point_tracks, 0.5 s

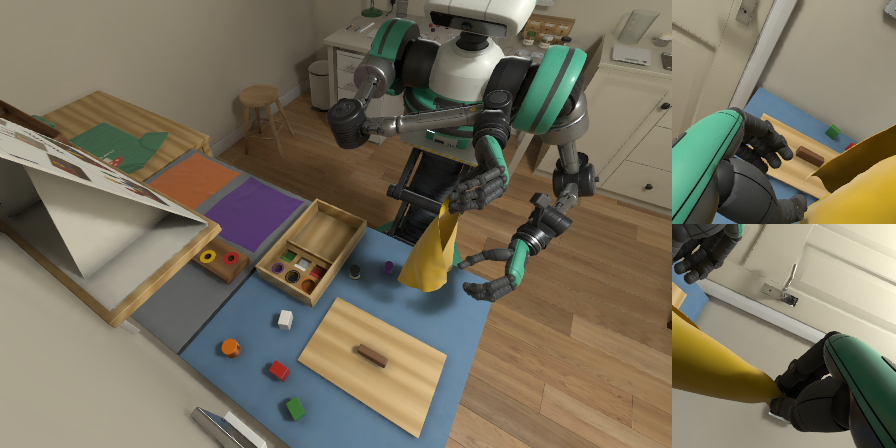R 218 -38 563, -83 56 -2, 48 68 -55, 0, tips 14 43 125, 22 53 126, 4 52 126, -13 47 122, -28 48 110. L 285 113 660, -90 26 36, 3 -77 64, 36, tips 15 -21 124, 21 -72 125, 4 -72 125, -13 -73 122, -27 -75 109. Base. Camera 1534, -3 -64 -77
0: (505.3, 166.4, 0.565)
1: (448.9, 199.2, 0.568)
2: (456.4, 206.2, 0.557)
3: (0.014, 0.043, 0.125)
4: (0.022, 0.053, 0.126)
5: (0.004, 0.052, 0.126)
6: (-0.013, 0.047, 0.122)
7: (-0.028, 0.048, 0.110)
10: (528.2, 263.1, 0.617)
11: (463.1, 263.8, 0.678)
12: (469.3, 286.4, 0.642)
13: (0.015, -0.021, 0.124)
14: (0.021, -0.072, 0.125)
15: (0.004, -0.072, 0.125)
16: (-0.013, -0.073, 0.122)
17: (-0.027, -0.075, 0.109)
base: (0.000, 0.000, 0.000)

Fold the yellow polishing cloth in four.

0: (505.4, 166.4, 0.565)
1: (449.0, 199.3, 0.568)
2: (456.4, 206.2, 0.557)
3: (0.016, 0.053, 0.121)
4: (0.020, 0.045, 0.124)
5: (0.004, 0.049, 0.124)
10: (511.5, 259.9, 0.622)
11: (448.4, 264.5, 0.678)
12: (456.1, 287.0, 0.642)
16: (-0.013, -0.072, 0.122)
